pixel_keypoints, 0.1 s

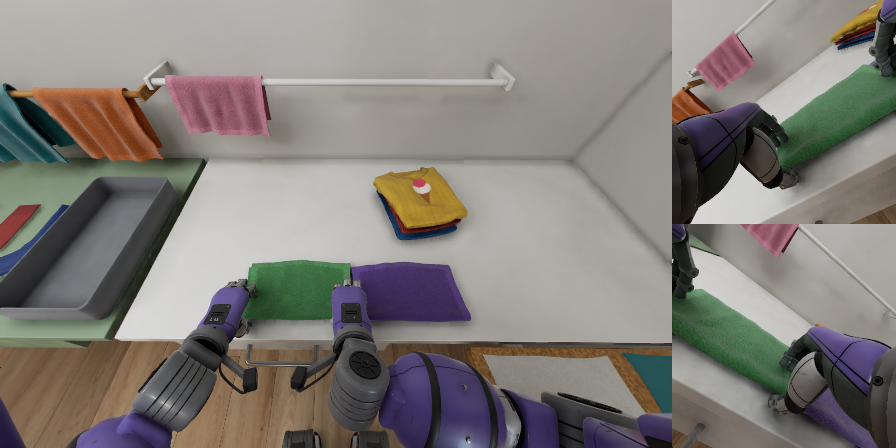R 13 185 533, 0 38 92, 0 -92 38, 48, tips 15 14 124, 21 78 126, 4 77 125, -13 78 121. L -188 186 530, 0 38 93, 1 93 -38, 47, tips 15 -16 124, 21 -78 125, 4 -78 125, -12 -78 122. Base. Head 0 52. Camera 1356, 0 -62 -78

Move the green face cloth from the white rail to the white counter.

R506620500505655495505601502t500497500i500500500m500500500r500500500 L391620499411650499415607496t500499500i500499500m500500500r500500500 B500500500 E500500
